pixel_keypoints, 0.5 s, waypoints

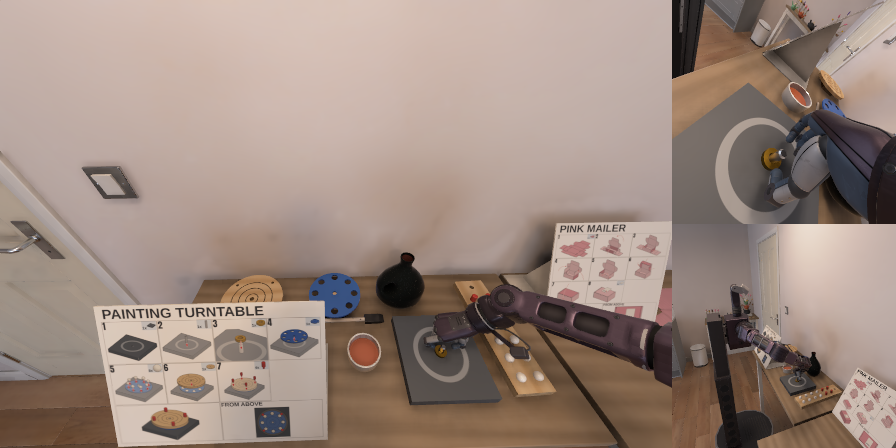R 262 305 573, 0 78 62, -100 -3 3, 26, tips 13 13 91, 14 65 91, 5 37 56, -8 34 49, -18 34 44. Base. Camera 643, 0 -78 -62

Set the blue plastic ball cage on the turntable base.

R623636473617676476596675477t500500500i500501500m500500506r500500505l500499504
